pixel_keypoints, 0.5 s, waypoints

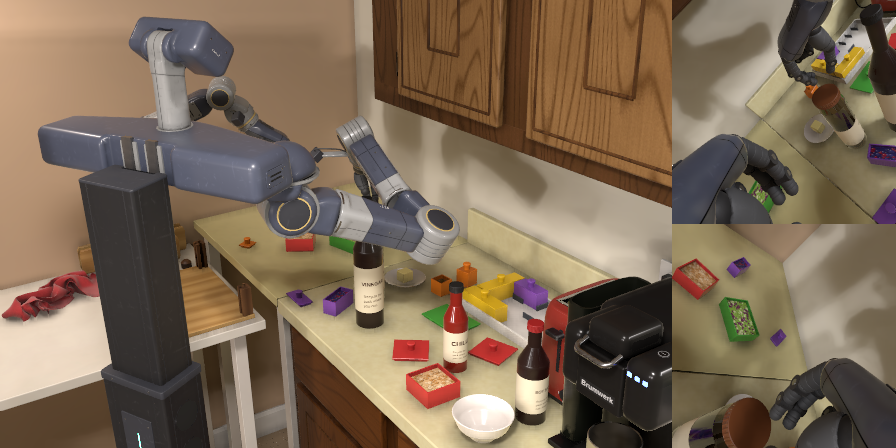R 84 -49 1913, 21 91 37, 13 -40 91, 21, tips 15 29 125, 24 65 126, 6 65 125, -10 40 66, -21 39 60. L -149 -126 1968, 4 92 39, -98 11 -16, 22, tips 15 -28 125, 24 -66 125, 7 -65 126, -10 -40 66, -22 -39 60. Base. Camera 971, -5 -92 -39

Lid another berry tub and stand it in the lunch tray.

R478424502492496503491485506t500500500i500501500m501500500r500500500l500500499 L436353500t500500500i500500500r500499499l500500500 B500500500
